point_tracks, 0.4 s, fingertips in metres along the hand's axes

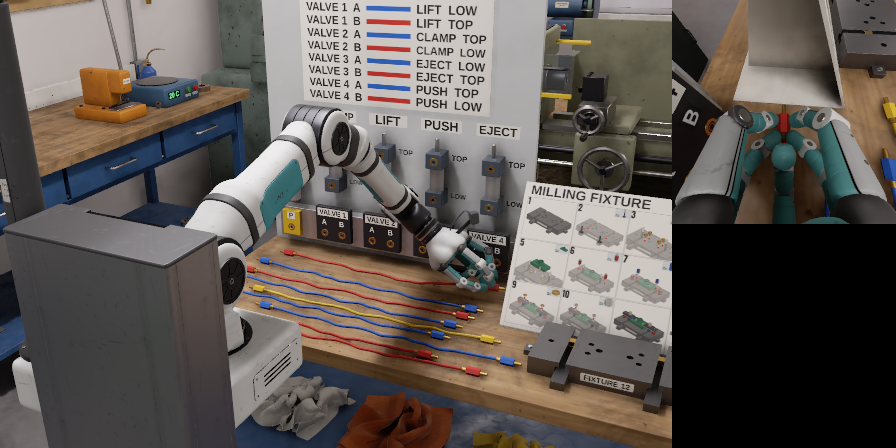R 320 128 1673, 72 69 -5, -69 72 -7, 21, tips 0 -25 147, 23 -7 147, 6 8 145, 12 -17 93, -10 -4 145. Base. Camera 799, -3 -93 -38
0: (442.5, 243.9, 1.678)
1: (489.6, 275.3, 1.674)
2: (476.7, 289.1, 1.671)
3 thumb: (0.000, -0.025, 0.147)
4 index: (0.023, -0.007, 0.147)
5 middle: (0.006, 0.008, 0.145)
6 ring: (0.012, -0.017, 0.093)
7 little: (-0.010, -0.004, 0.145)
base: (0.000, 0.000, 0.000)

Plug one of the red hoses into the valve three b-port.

0: (441.7, 239.6, 1.672)
1: (486.1, 273.6, 1.671)
2: (478.1, 282.3, 1.668)
4 index: (0.023, -0.008, 0.146)
5 middle: (-0.002, 0.001, 0.138)
6 ring: (0.012, -0.017, 0.094)
7 little: (0.000, 0.002, 0.138)
